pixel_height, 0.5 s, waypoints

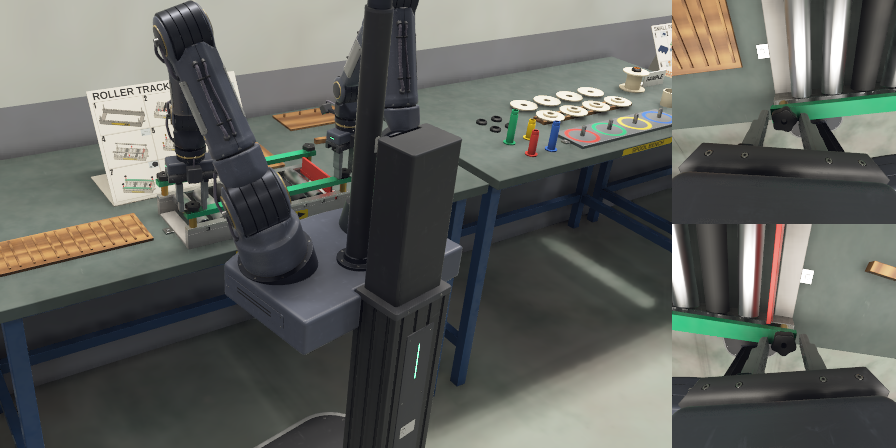R 75 865 1814, 0 100 0, 68 0 73, 43. L -283 866 1587, 0 100 0, 93 0 36, 43. Base. Camera 981, 3 49 87, 100 -6 0

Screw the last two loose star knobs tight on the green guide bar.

R343170116500377500500 L192204114500377500500 B500500500
